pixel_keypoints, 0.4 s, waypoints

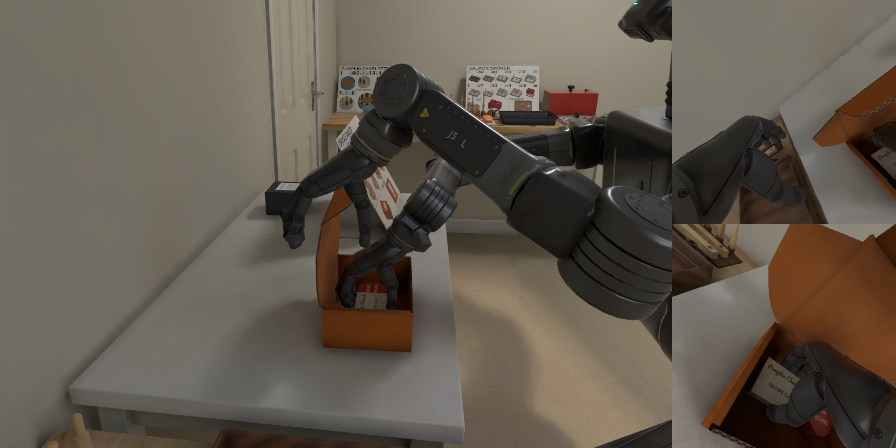R 59 153 971, 1 94 35, -99 -2 10, 53, tips 14 8 125, 21 76 125, 4 76 125, -13 76 122, -27 76 109. L -7 18 753, 1 94 35, 99 5 -16, 79, tips 15 0 124, 21 -94 126, 4 -94 125, -13 -94 121, -28 -95 107. Base. Camera 1330, -1 -94 -35

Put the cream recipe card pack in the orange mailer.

R531533500552624500509621500t500494500i500506500m500506500r500506500l500506500 L493394500531520500458515501t500500500i500500500m500500500r500500500l500500500 B500500500
